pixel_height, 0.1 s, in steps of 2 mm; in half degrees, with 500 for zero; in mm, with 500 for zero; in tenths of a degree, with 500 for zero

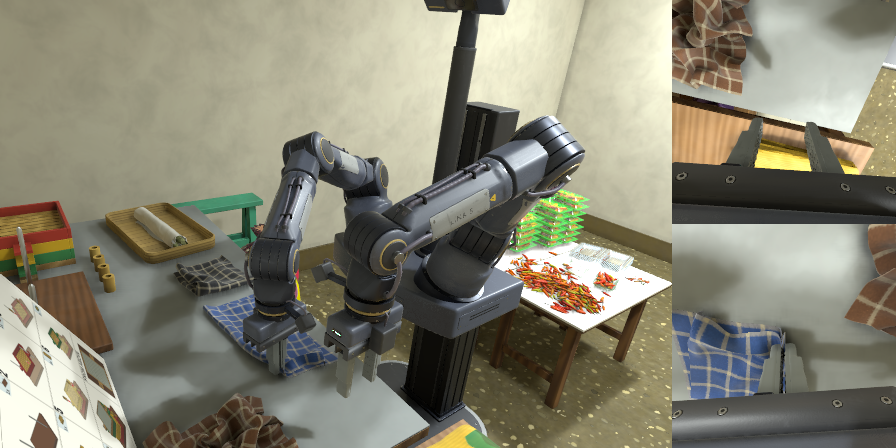R -67 592 706, 4 100 2, -68 5 -73, 3. L 67 480 553, -2 100 -1, 72 2 69, 44. Base. Camera 1390, 3 39 92, 100 -7 0

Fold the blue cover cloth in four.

R276361403499500498499 L354375453507484494504 B500500500
